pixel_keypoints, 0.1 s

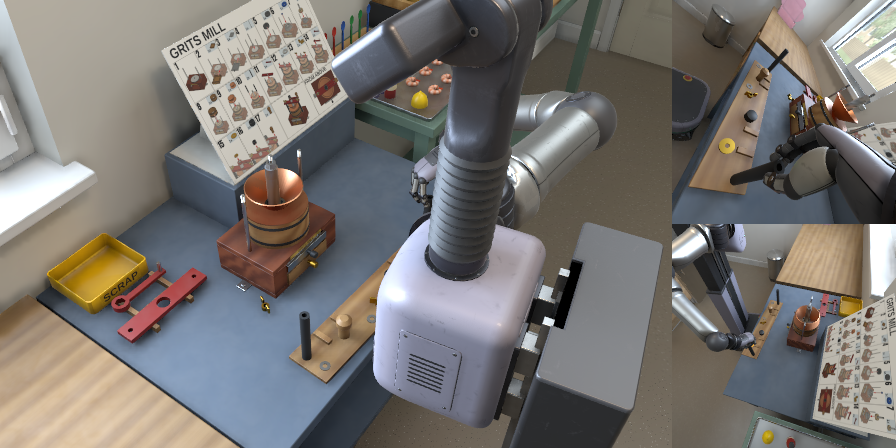R 189 -50 1377, 0 73 68, -91 28 -30, 12, tips 12 23 105, 20 47 106, 5 47 105, -8 34 55. Base. Camera 1795, -1 -73 -69

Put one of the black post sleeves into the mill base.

R596392500595460498586464501t502512497i499498499m500495498r500500498
